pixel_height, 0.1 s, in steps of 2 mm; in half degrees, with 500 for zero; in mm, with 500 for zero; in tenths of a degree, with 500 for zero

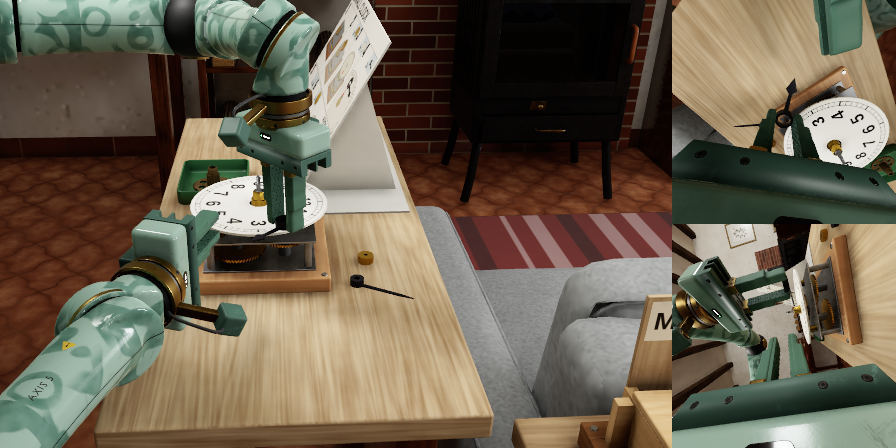R -139 395 759, 27 0 96, -1 100 1, 14. L -55 406 813, 2 100 0, -71 1 70, 23. Base. Camera 1304, 1 46 89, 100 -1 0

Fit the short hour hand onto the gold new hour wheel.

R206227455500500500500 L273187458501462501477 B500500500
